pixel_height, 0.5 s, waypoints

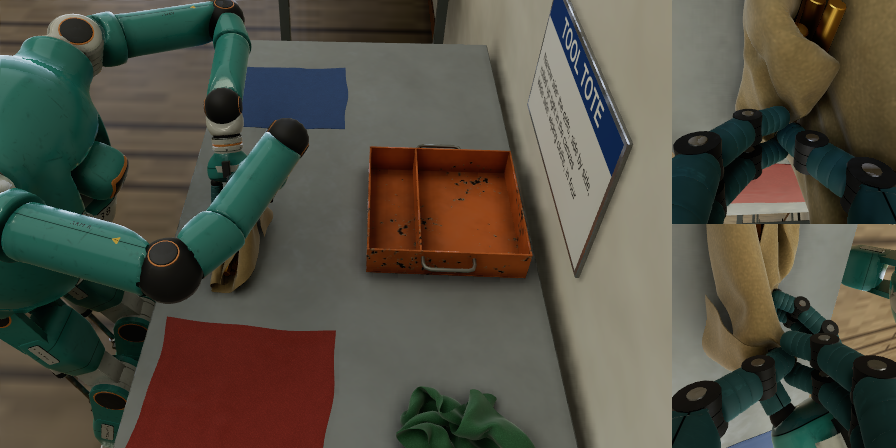R -179 880 931, -42 86 29, -91 -41 -10, 0, tips 0 -2 144, 12 6 146, -12 7 145. L -204 954 943, 7 86 -50, 100 -8 0, 0, tips 0 4 146, 12 -5 147, -12 -4 147. Base. Camera 1022, 0 71 70, 100 0 0

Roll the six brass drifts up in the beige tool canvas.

R243199144500500500501t500527481i500477487m500479488 L236222069500500500501t500468478i500526485m500524486 B500500500
